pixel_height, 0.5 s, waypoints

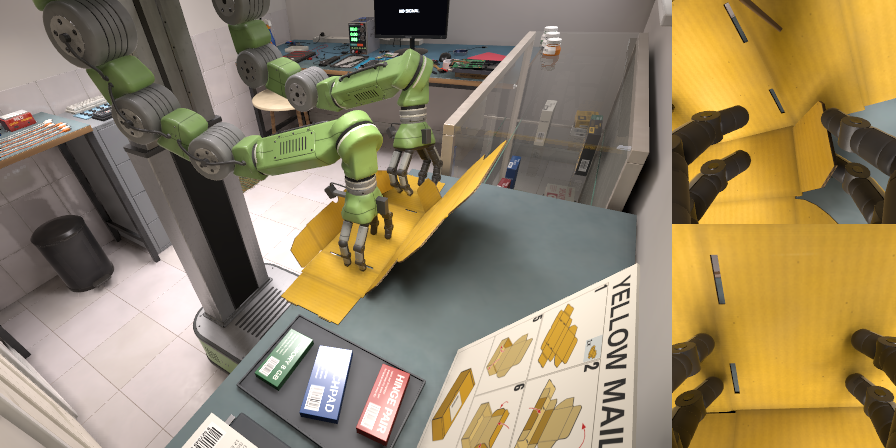R 18 527 596, 4 100 -2, 56 -1 83, 96, tips 18 -57 147, 18 55 146, -18 55 147, -18 -56 147. L 144 477 747, 1 96 -29, 85 14 51, 50, tips 19 33 146, 18 -33 147, -18 -33 146, -18 37 147. Base. Camera 544, -6 61 79, 100 10 0

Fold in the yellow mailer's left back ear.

R367250004499500500498t500503500i500501501m500500500r500500500 L402197070506474502498t500500501i500500500m500500500r500497499 B500500500
